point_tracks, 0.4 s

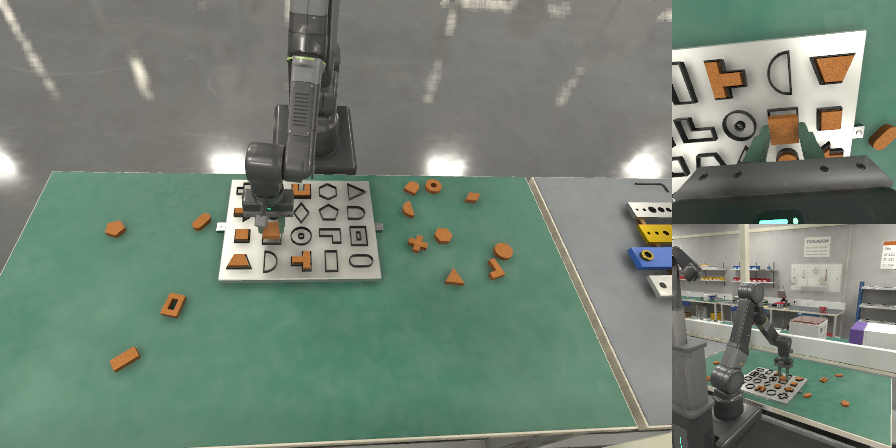R -158 9 968, -8 58 81, -100 0 -9, 39. Base. Camera 853, 7 -59 -80
0: (267.2, 195.3, 0.871)
1: (282.4, 226.8, 0.971)
2: (258.0, 226.7, 0.965)
base: (0.000, 0.000, 0.000)

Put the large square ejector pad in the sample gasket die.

0: (267.2, 197.5, 0.876)
1: (274.3, 228.5, 0.973)
2: (266.1, 228.5, 0.972)
